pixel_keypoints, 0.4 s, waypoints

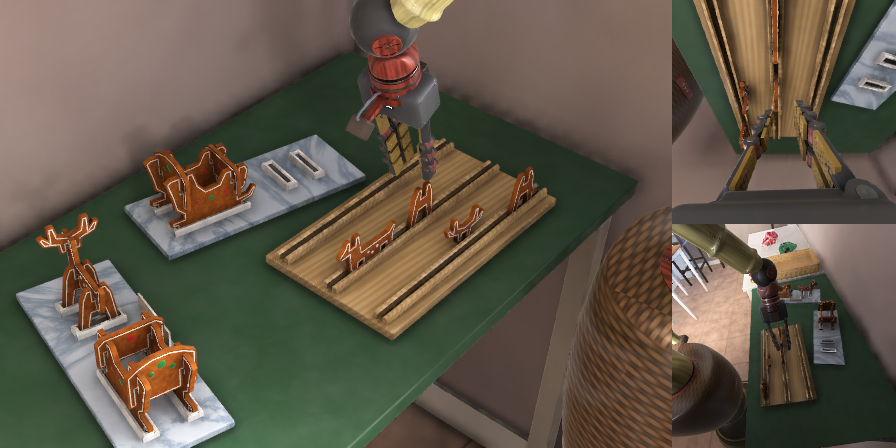R 107 -86 1509, 18 54 82, -80 -40 44, 32. Camera 997, 4 -78 -63

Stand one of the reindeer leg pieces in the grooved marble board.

R573327500602421499572398501
